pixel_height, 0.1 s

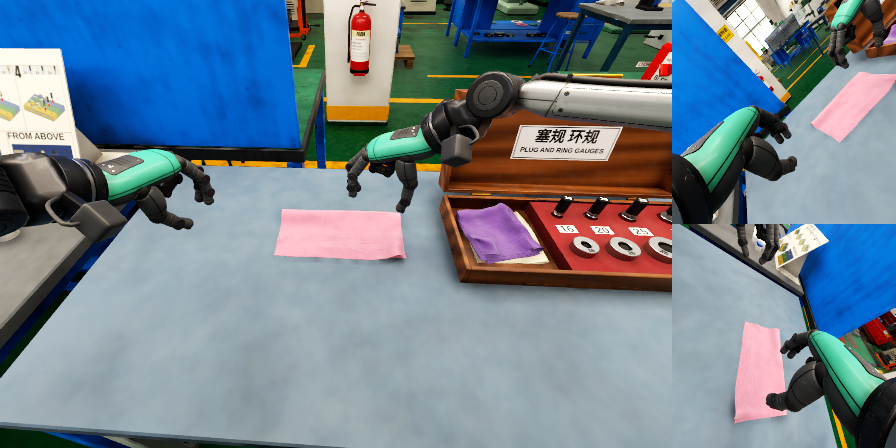R 68 317 391, -10 99 5, -89 -11 45, 68, tips 15 5 124, 24 88 125, 6 88 125, -10 40 66, -21 39 59. L -215 289 332, 13 94 32, -38 34 -86, 29, tips 15 -25 124, 24 -69 125, 6 -69 125, -10 -41 66, -22 -40 59. Base. Head 4 36. Camera 442, -1 70 72, 100 1 0

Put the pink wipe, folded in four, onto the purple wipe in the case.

R364196113498485497502t500499500i500501500m500501500r500500500l500500500 L193208153500500500499t500500500i500500500r500500500l500500500 B500500500
